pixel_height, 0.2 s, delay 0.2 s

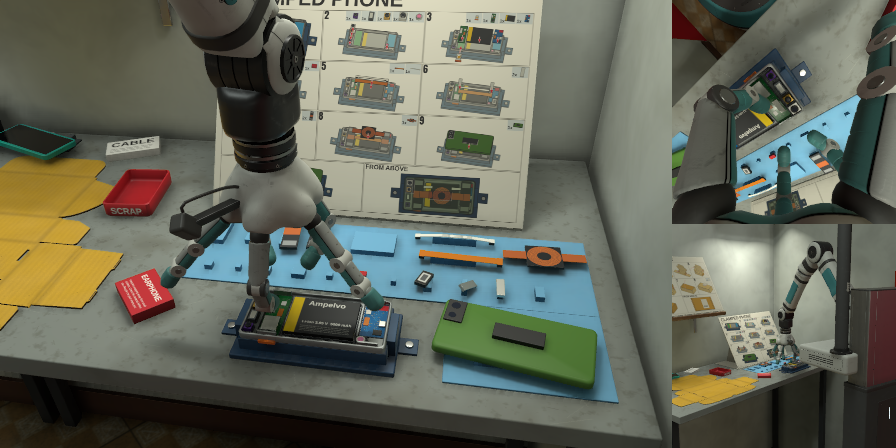R -78 433 526, 0 100 0, 19 0 98, 62, tips 0 -39 141, 113 -37 129, 23 31 141, -23 31 141, -109 -35 133. Base. Camera 485, -2 57 82, 100 4 0

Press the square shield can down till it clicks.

R280280048500500500514t500494506i500500500m504506506r496505506l496499496
